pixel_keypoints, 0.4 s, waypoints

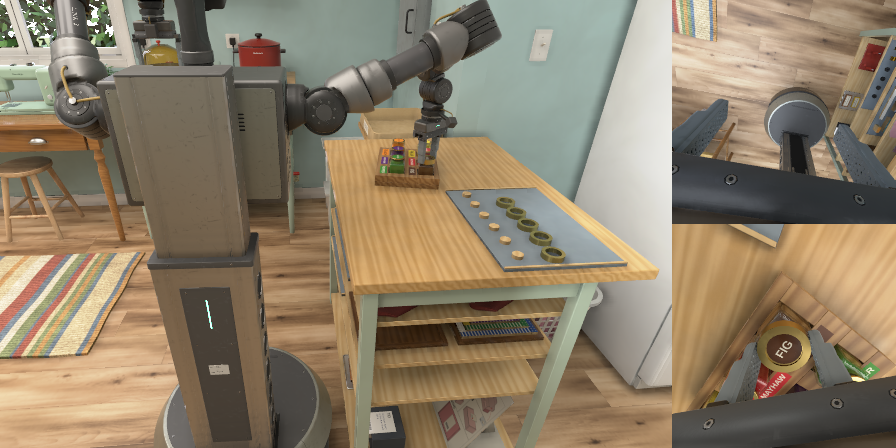R 287 -210 1322, -1 87 49, -75 32 -58, 50. L -549 -506 1322, -1 87 49, 100 -2 5, 110. Base. Camera 1390, 1 -87 -49

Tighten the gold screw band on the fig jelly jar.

R594343500599401482581399518 L318196500 B500500500
